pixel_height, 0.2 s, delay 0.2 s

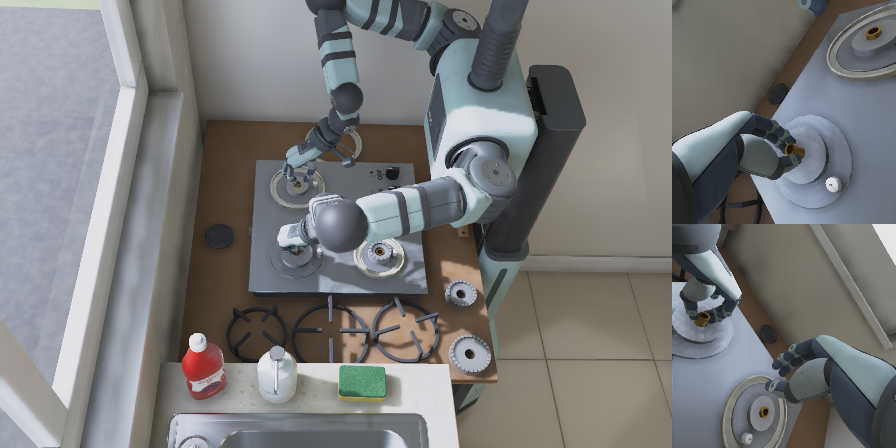R -5 1264 1024, 1 100 -1, -98 0 -21, 14, tips 12 26 105, 20 52 105, 5 53 106, -8 34 55. L -8 1347 881, 13 99 6, 97 -12 -23, 9, tips 13 -29 104, 20 -52 105, 6 -49 105, -8 -36 47. Base. Camera 1429, 5 81 58, 100 -6 0

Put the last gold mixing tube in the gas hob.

R299178165500500500501t500500500i500500500m500500500r500500500 L295249079499500503491t502485494i498511496m500507497r500500500 B500500500
